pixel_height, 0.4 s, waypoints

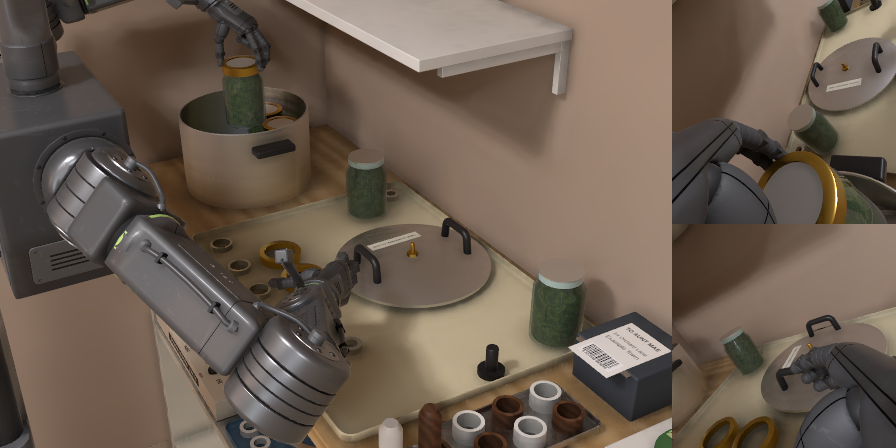R -64 710 1139, -50 34 80, 85 0 53, 81, tips 12 -19 99, 18 98 99, 3 99 100, -11 99 97, -23 94 81. L -197 551 1626, 0 100 0, -96 0 29, 67, tips 13 -1 104, 20 -81 105, 5 -81 105, -8 -36 47, -18 -35 43. Base. Camera 832, -2 49 87, 100 3 0

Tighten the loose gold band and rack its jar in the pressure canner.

R307269123500500500500t500500500i500500500m500501500r500500500l499502498 L243110187500483500485t502460493i498523500m500519497r500500500l500500500
